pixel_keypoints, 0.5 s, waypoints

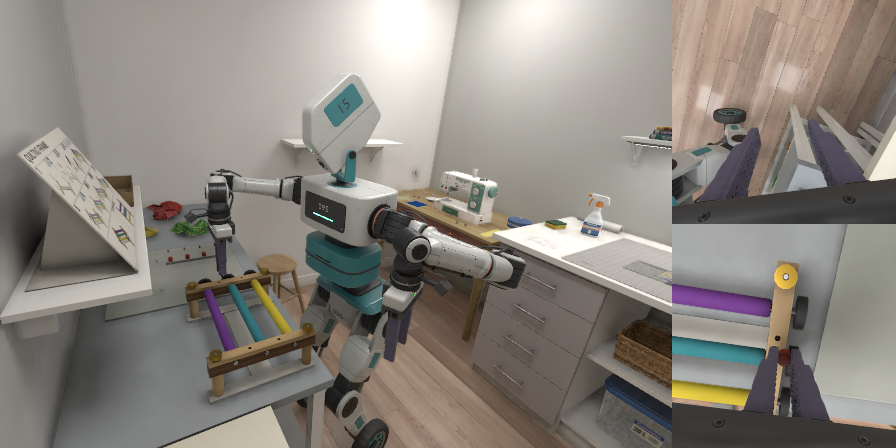R -374 148 1107, -7 93 35, -50 -34 79, 15. L 139 286 791, -6 94 35, -53 26 -81, 60. Base. Camera 709, 7 -93 -35

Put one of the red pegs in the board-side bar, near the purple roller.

R380522490383575493381570486 B500500500
